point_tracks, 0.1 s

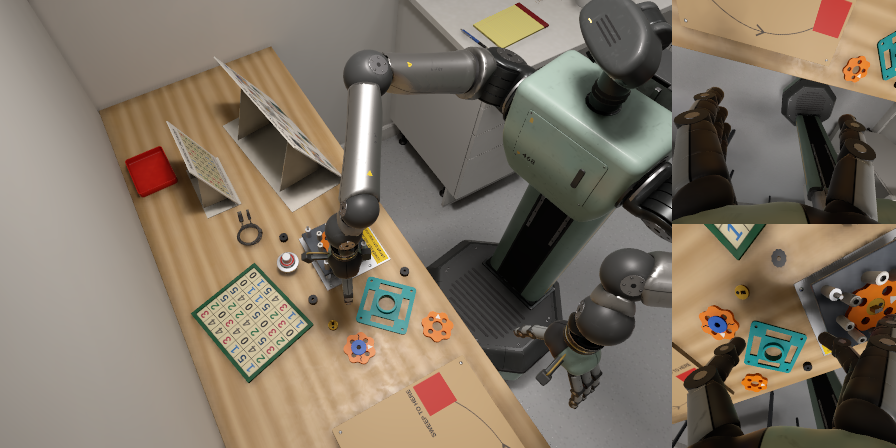R 24 129 1199, 3 50 87, -9 -86 50, 86, tips 0 -56 145, 23 101 131, 0 48 146, -23 102 129. L 403 259 930, 4 51 86, -60 -67 43, 126, tips 0 76 145, 23 -74 147, 0 -74 147, -23 -74 147. Base. Camera 1222, -4 -51 -86
0: (343.9, 254.5, 1.095)
1: (347.1, 297.1, 1.173)
2: (342.6, 256.9, 1.226)
3: (0.000, -0.056, 0.145)
4: (0.023, 0.101, 0.131)
5: (0.000, 0.048, 0.146)
6: (-0.023, 0.102, 0.129)
10: (574.3, 341.7, 0.827)
11: (520.3, 331.5, 0.961)
12: (581.9, 393.3, 0.899)
13: (0.000, 0.076, 0.145)
14: (0.023, -0.074, 0.147)
15: (0.000, -0.074, 0.147)
16: (-0.023, -0.074, 0.147)
base: (0.000, 0.000, 0.000)

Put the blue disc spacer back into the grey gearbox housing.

0: (348.3, 276.3, 1.080)
1: (351.0, 315.0, 1.161)
2: (347.0, 279.8, 1.206)
3: (0.000, -0.048, 0.144)
4: (0.023, 0.102, 0.129)
5: (0.000, 0.037, 0.136)
10: (574.3, 341.9, 0.827)
11: (520.2, 331.5, 0.961)
12: (581.8, 393.4, 0.899)
base: (0.000, 0.000, 0.001)
